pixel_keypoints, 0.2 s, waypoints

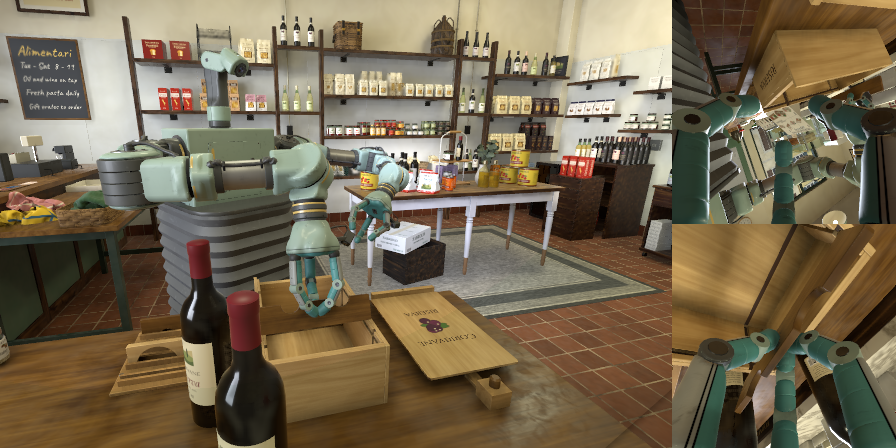R -33 143 603, 8 100 -5, 24 -7 -97, 2, tips 0 -13 147, 6 5 145, -5 5 146. L 71 28 994, -47 73 -49, 84 21 -50, 49, tips 0 33 146, 28 -16 146, -28 -17 146. Base. Camera 1282, 0 -96 -27

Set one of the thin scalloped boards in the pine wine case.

R479529494484633488486635496t500516492i485490490m514488490 L541468499536517497511508501t500500500i500499500m501501500 B500500500
